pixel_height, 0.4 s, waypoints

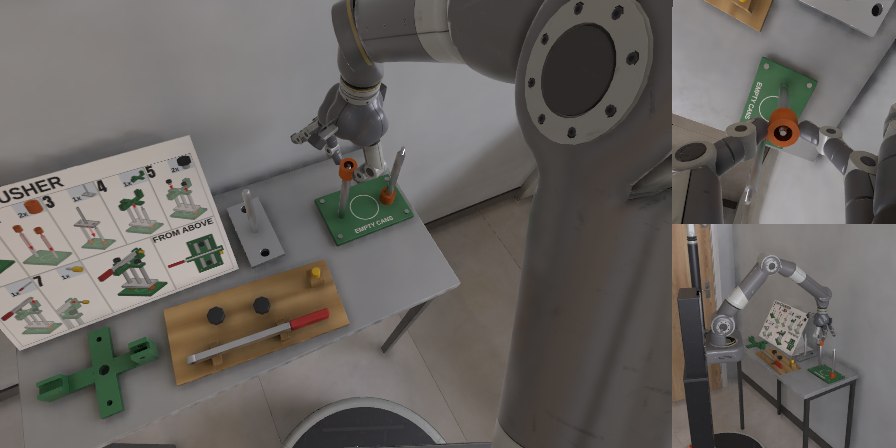R 62 598 467, 0 100 0, -71 0 71, 29, tips 0 -28 176, 30 111 168, 0 24 178, -30 113 167. Base. Camera 804, 6 87 49, 100 -7 0

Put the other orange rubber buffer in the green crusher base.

R343183142534501466485t500503500i500506495m500495499r500504497 B500500500
